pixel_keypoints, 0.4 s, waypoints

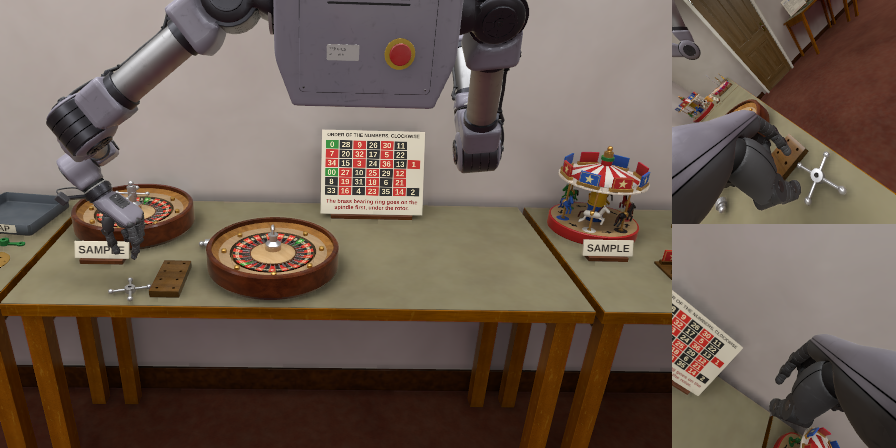R 358 -361 1542, 10 82 56, 2 -57 82, 10, tips 15 29 124, 22 64 126, 5 44 74, -11 40 66, -27 38 59. L -495 63 1371, -2 90 44, -96 -14 24, 21, tips 15 -22 124, 23 -72 126, 5 -44 74, -11 -40 66, -27 -38 60. Base. Camera 764, 3 -90 -43

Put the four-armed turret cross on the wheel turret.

R634229500 L281503512279569510296573509t500500500i500500500m500500500r500500500l500500500 B500500500
